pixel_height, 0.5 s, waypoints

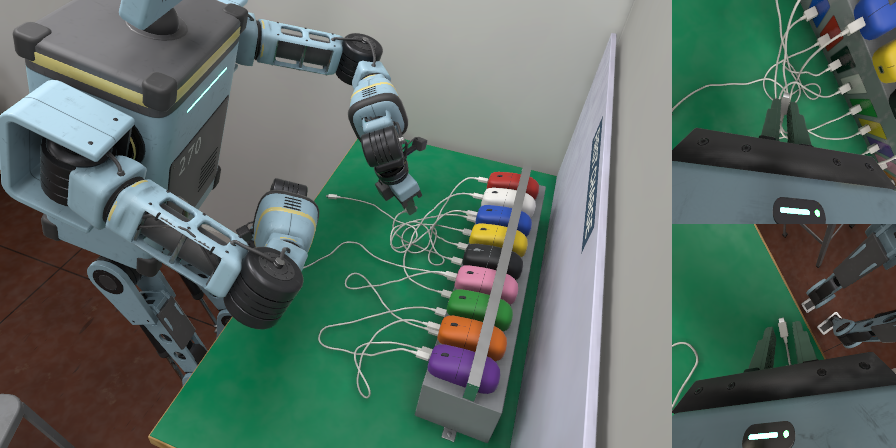R -134 882 771, -26 91 -32, -78 0 63, 25. L 187 789 933, 38 90 19, 44 0 -90, 11. Base. Camera 917, 2 67 74, 100 -3 0

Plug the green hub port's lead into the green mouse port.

R262283035 L430224144501568499489 B500500500
